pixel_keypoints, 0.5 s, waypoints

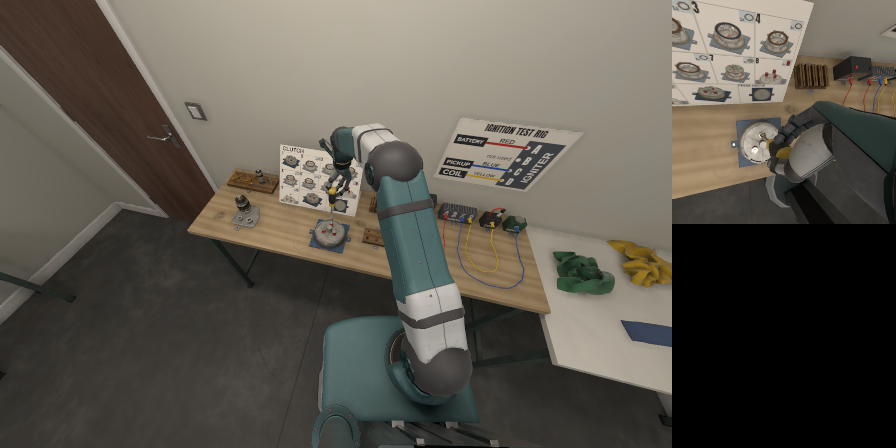R -16 -129 896, -52 71 47, 69 3 72, 26, tips 16 27 123, 24 62 124, 6 74 125. Base. Head 1 54. Camera 925, 0 -59 -81

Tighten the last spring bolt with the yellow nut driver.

R512434449492448512497456485t502524492i498491497m500478492 B500500500 E499500
